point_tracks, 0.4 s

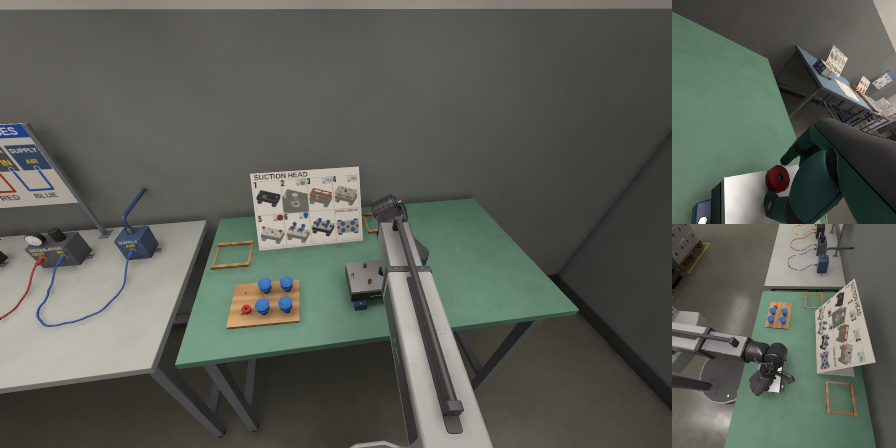R 248 142 874, 0 78 63, 83 36 -43, 18, tips 15 20 122, 15 74 123, 7 34 80, -8 30 75, -18 31 67. Base. Camera 1612, 0 -77 -63
0: (418.3, 239.4, 0.798)
1: (405.5, 264.0, 0.882)
2: (416.7, 269.0, 0.866)
3: (0.015, 0.020, 0.122)
4: (0.015, 0.074, 0.123)
5: (0.007, 0.034, 0.080)
6: (-0.008, 0.030, 0.075)
7: (-0.018, 0.031, 0.067)
base: (0.000, 0.000, 0.000)

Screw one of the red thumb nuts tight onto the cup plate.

0: (418.8, 238.9, 0.799)
1: (405.6, 264.2, 0.882)
2: (417.4, 268.0, 0.869)
3: (0.015, 0.021, 0.122)
5: (0.006, 0.036, 0.085)
6: (-0.008, 0.032, 0.078)
7: (-0.018, 0.031, 0.069)
